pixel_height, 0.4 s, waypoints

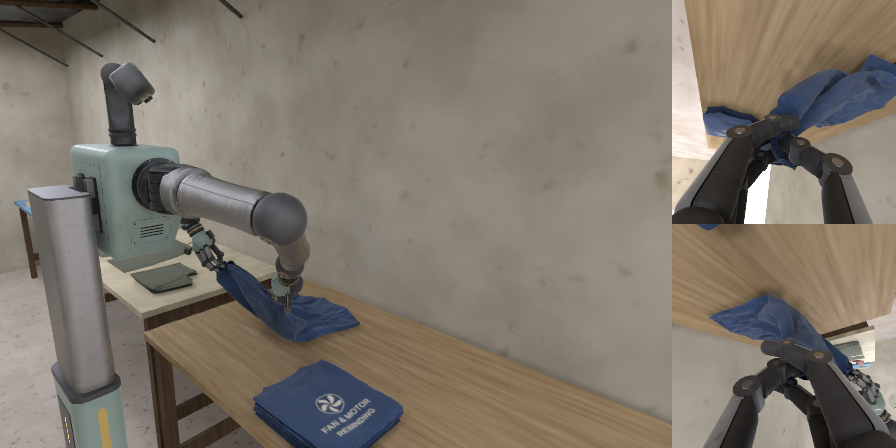R -153 536 1210, -15 70 70, -98 0 -20, 0, tips 0 12 138, 23 -14 138, 0 21 152, -23 -14 139. L -428 535 1469, 56 80 -20, 34 1 94, 1, tips 0 2 140, 23 7 140, 0 -17 148, -23 -7 146. Base. Camera 804, 0 24 97, 100 -1 0

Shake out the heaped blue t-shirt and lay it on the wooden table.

R285295267500500500500t500514489i500500500m500462484r500500500 L219266268500500500499t500480487i500500500m500525490r500516492 B444500499
